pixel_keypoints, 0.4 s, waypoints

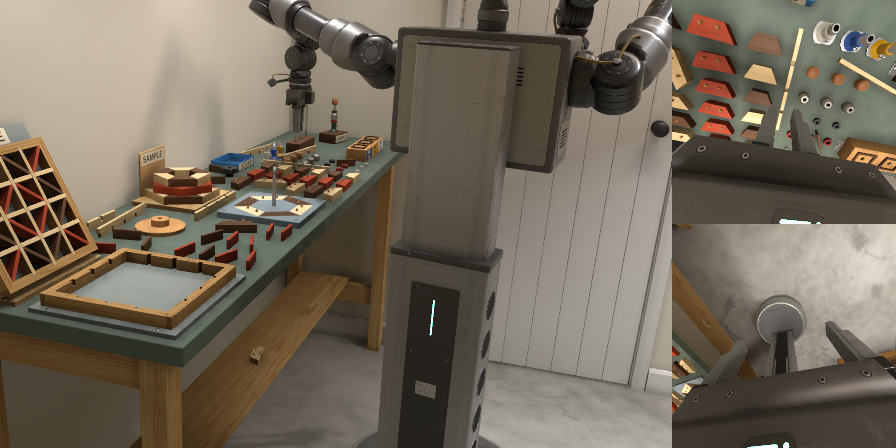R 570 -316 1745, -5 95 30, 90 17 -41, 110. L -116 -295 2124, -5 95 30, 28 -27 92, 20. Base. Camera 505, 5 -95 -30

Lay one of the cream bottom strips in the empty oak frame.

R731239500 L461353520461408519457412519 B500500500
